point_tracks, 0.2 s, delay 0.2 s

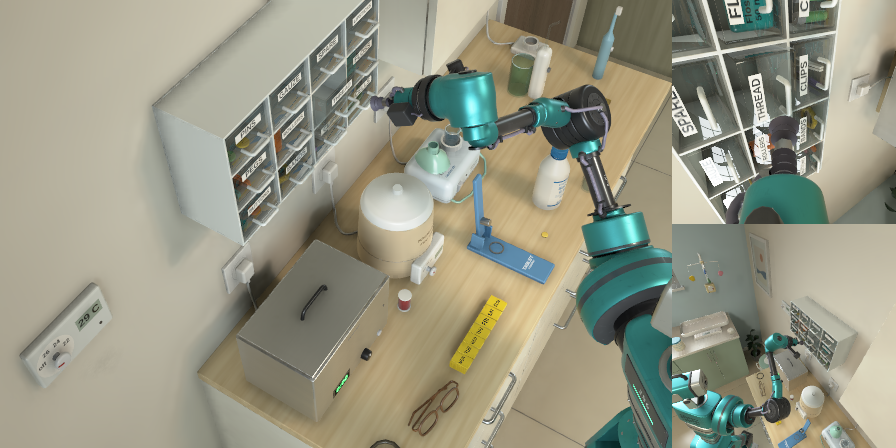R 63 -193 1287, -72 -4 69, 53 62 58, 40. Camera 1466, -3 -62 -78
0: (434.4, 97.2, 1.204)
1: (364.8, 89.1, 1.270)
2: (383.4, 115.6, 1.305)

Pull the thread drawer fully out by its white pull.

0: (412.2, 92.3, 1.219)
1: (344.5, 84.5, 1.285)
2: (363.5, 110.9, 1.320)
